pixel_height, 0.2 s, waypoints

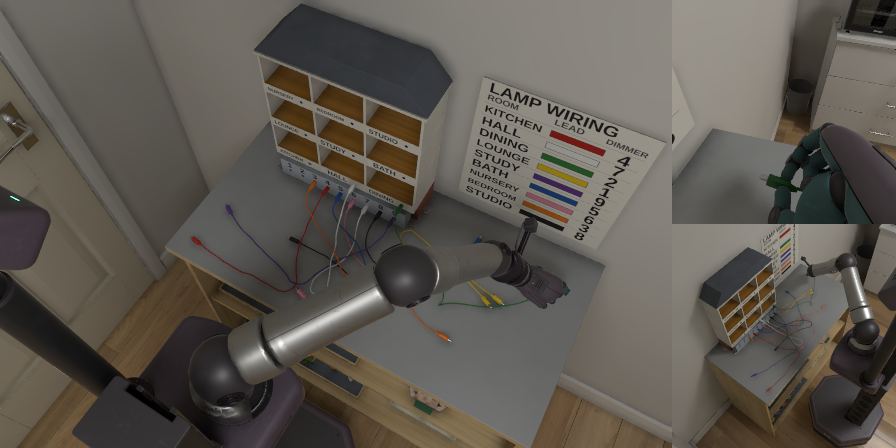R 430 1263 605, 30 86 40, 80 0 -61, 0, tips 18 35 106, 19 56 108, 6 45 63, -10 43 56, -22 42 51. Base. Camera 1327, -4 85 52, 100 5 0

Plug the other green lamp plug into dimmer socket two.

R545299094500499500499t501508496i502492496r500499500l501499501
